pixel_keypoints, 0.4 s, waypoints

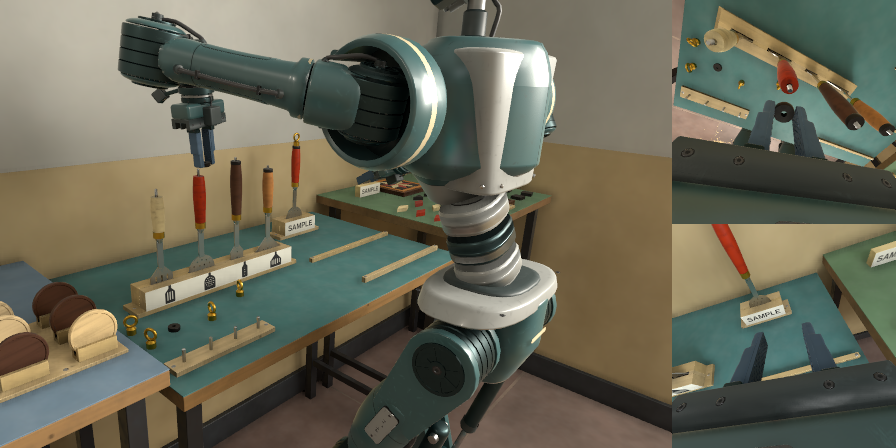R 89 -129 1420, -62 26 74, 72 -17 67, 42. L -278 -135 1055, 1 93 36, 45 -33 83, 23. Base. Camera 502, 4 -95 -30

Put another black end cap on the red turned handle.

R560409500 L361313504370397495364401513 B500500500
